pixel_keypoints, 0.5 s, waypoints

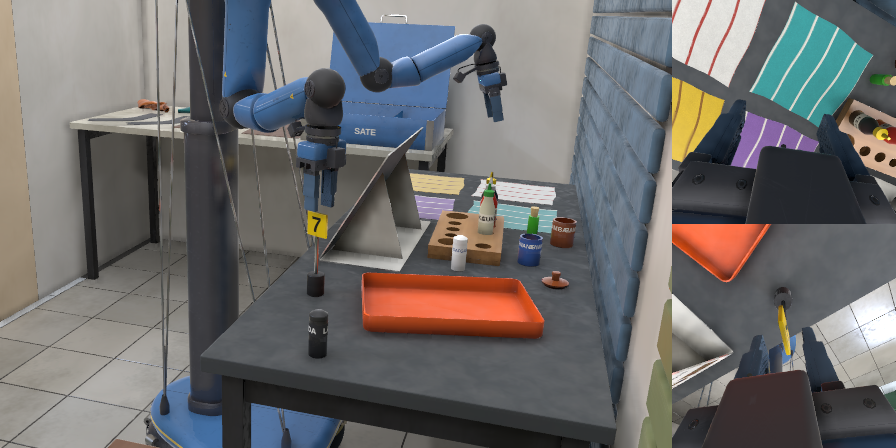R -33 -43 1410, -5 95 30, -63 20 -75, 39. L 463 -318 2078, 22 93 28, -2 29 -96, 79. Base. Camera 568, 4 -96 -29

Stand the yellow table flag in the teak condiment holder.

R487411509489493508474501514 L650275500 B500500500
